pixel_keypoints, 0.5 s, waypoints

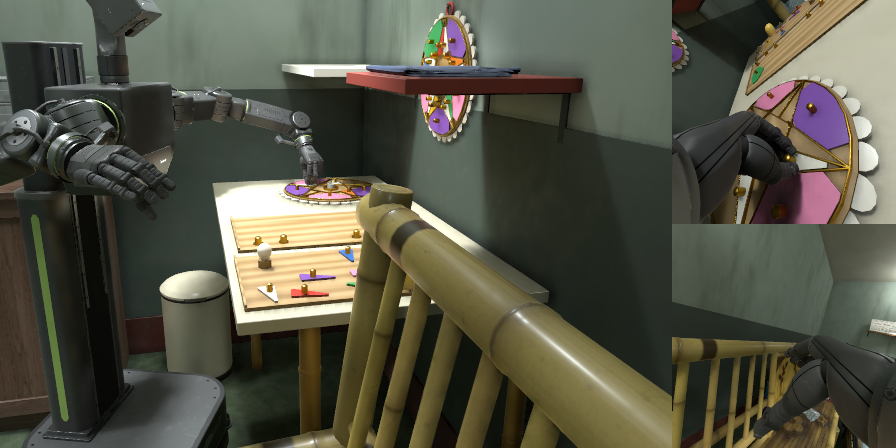R -226 -29 714, 71 69 13, 45 -32 -83, 81, tips 13 -10 103, 18 89 104, 3 90 105, -11 90 102, -24 88 86. L -91 -143 1887, -1 96 29, -52 -25 82, 9, tips 13 -26 105, 21 -47 106, 5 -49 106, -8 -35 52, -18 -33 47. Base. Camera 437, 1 -96 -29

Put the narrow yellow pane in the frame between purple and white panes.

R249364500315484500330442500i500500500m500500500r500500500 L461347447456402452466406443t500509500i499485499m500487500r500500502l500500502 B500500500
